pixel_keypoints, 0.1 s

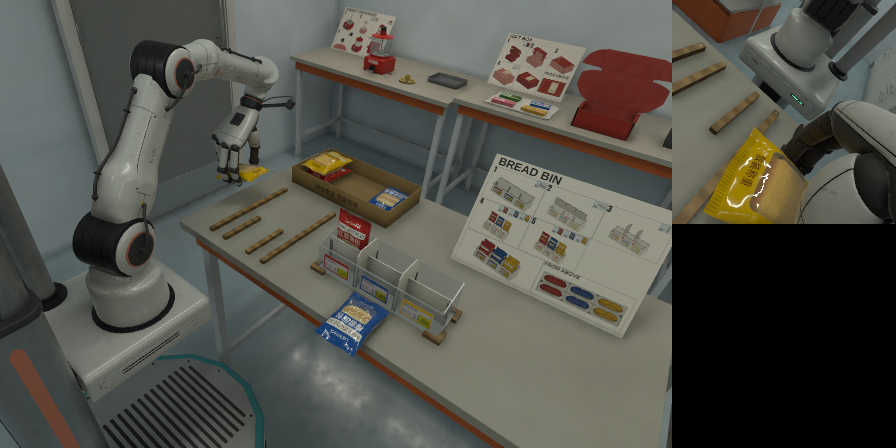R -280 -152 1268, -6 79 61, -49 51 -70, 57, tips 21 26 177, 34 103 178, 9 104 179, -14 58 92, -30 56 83. Base. Camera 723, 7 -81 -59

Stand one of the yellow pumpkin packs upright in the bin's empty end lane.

R396382512406430504391441514t500507500i500497499m500496499r500500499l500500500 B500500500
